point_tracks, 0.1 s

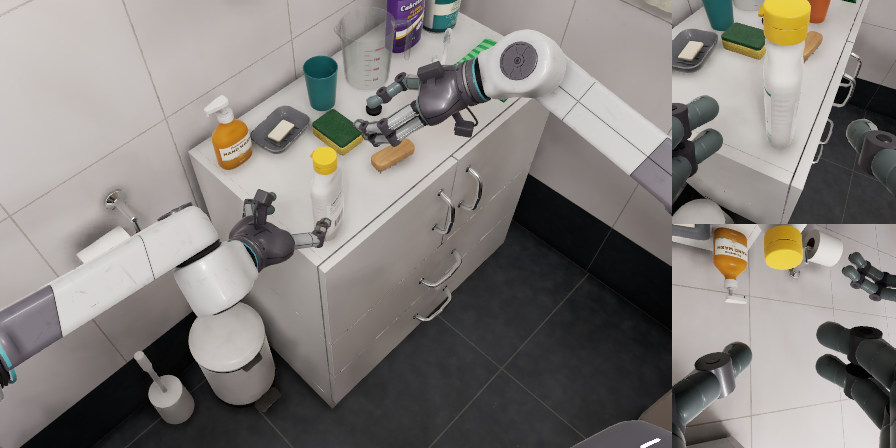R 53 -161 900, -80 16 58, -24 80 -55, 40, tips 0 -29 145, 12 28 146, -12 28 147. L -64 -15 959, 38 -36 85, 91 33 -26, 79, tips 0 49 146, 12 -48 147, -12 -47 147. Camera 1757, -3 -57 -82
0: (444.4, 90.2, 0.831)
1: (375.1, 99.7, 0.917)
2: (366.8, 128.2, 0.884)
3: (0.000, -0.029, 0.145)
4: (0.012, 0.028, 0.146)
5: (-0.012, 0.028, 0.147)
10: (257.3, 243.7, 0.857)
11: (322.9, 223.9, 0.946)
12: (266.6, 203.5, 0.972)
13: (0.000, 0.049, 0.146)
14: (0.012, -0.048, 0.147)
15: (-0.012, -0.047, 0.147)

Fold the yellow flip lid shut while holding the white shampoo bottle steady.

done
